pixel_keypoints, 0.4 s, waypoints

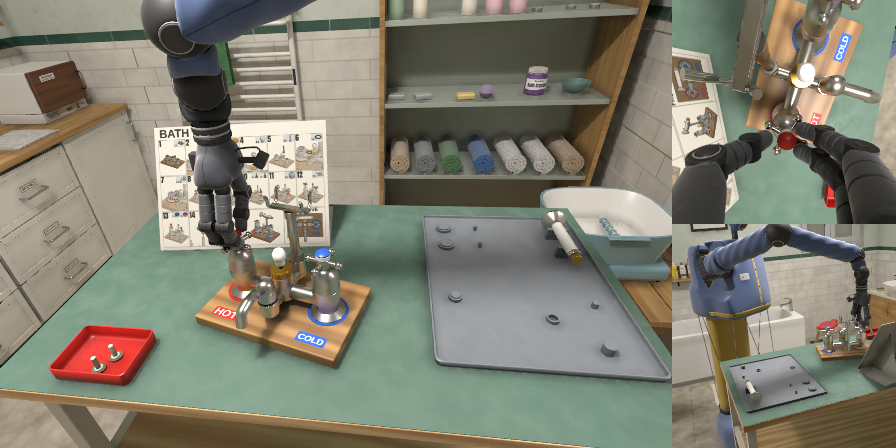R -187 12 721, 5 84 54, -18 54 -82, 27, tips 0 -26 176, 15 25 177, -15 23 177. Base. Camera 552, -6 -84 -54

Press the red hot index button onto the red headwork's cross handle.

R383404483403484488391507481t500499500i500501501m500507502 B500500500
